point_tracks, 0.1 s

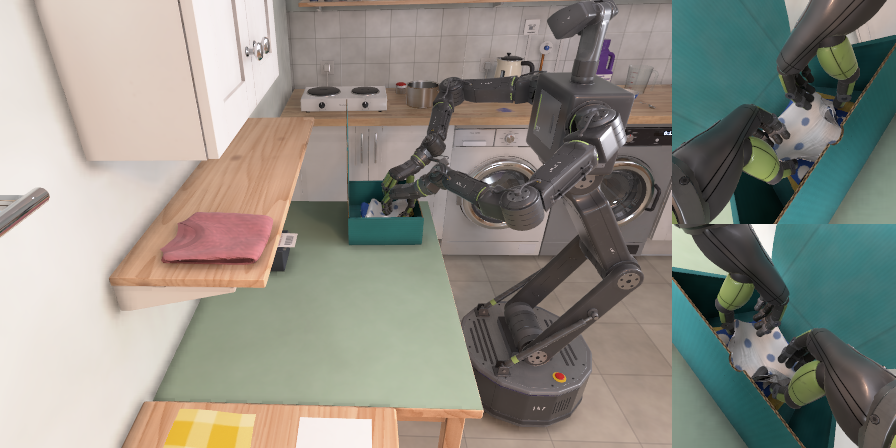R 212 -91 1573, -20 89 41, -89 0 -45, 32, tips 15 23 124, 21 70 125, 4 70 125, -12 70 121, -28 72 109. L 202 -39 1496, -18 79 59, 85 42 -31, 31, tips 15 -24 124, 21 -70 126, 4 -70 125, -13 -70 121, -28 -73 109. Base. Camera 1625, -3 -86 -51
0: (404.4, 164.8, 1.524)
1: (401.5, 197.2, 1.585)
2: (389.2, 196.9, 1.561)
3: (0.015, 0.023, 0.124)
4: (0.021, 0.070, 0.125)
5: (0.004, 0.070, 0.125)
6: (-0.012, 0.070, 0.121)
7: (-0.028, 0.072, 0.109)
10: (405.3, 181.0, 1.425)
11: (402.5, 214.5, 1.488)
12: (388.8, 208.2, 1.504)
13: (0.015, -0.024, 0.124)
14: (0.021, -0.070, 0.126)
15: (0.004, -0.070, 0.125)
16: (-0.013, -0.070, 0.121)
17: (-0.028, -0.073, 0.109)
base: (0.000, 0.000, 0.000)

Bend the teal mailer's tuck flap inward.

0: (404.5, 164.0, 1.520)
1: (402.6, 196.4, 1.582)
2: (390.1, 196.5, 1.559)
7: (-0.027, 0.072, 0.110)
10: (405.2, 179.4, 1.424)
11: (403.7, 213.4, 1.485)
12: (389.8, 207.5, 1.502)
16: (-0.013, -0.069, 0.122)
17: (-0.028, -0.072, 0.109)
